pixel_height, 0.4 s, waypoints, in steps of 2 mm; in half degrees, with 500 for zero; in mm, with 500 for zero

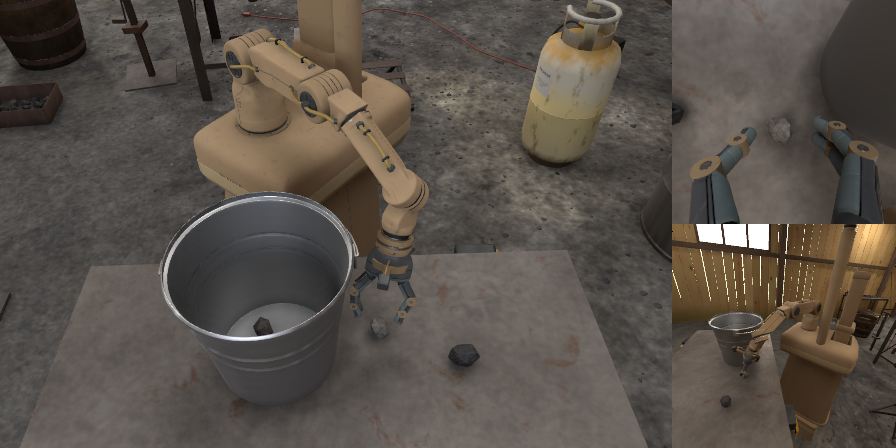R 43 792 556, -19 91 -37, -97 -11 22, 56, tips 0 -36 122, 10 35 123, -10 35 123. Camera 1642, -3 71 70, 100 4 0

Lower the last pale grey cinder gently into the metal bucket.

R379325404498500500502t500499500i500501500m500501500
